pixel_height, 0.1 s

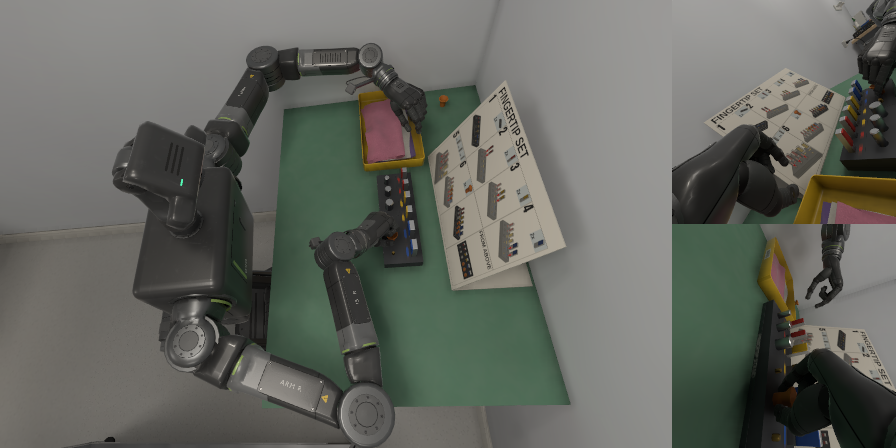R 28 800 355, 53 85 -3, 32 -17 93, 4, tips 11 33 124, 16 61 125, 7 45 63, -10 43 56, -22 42 51. L 115 732 657, 31 87 -39, -55 50 67, 14, tips 15 -26 124, 15 -68 126, 6 -43 74, -10 -40 66, -21 -39 60. Base. Camera 846, -13 89 45, 99 14 0

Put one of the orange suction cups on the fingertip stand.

R389236046500500500502t500498500i499501500m500500500r500499500l500500500 L412128114500500500501t500500500i500501500m500500500r500500499l500500500 B500500500
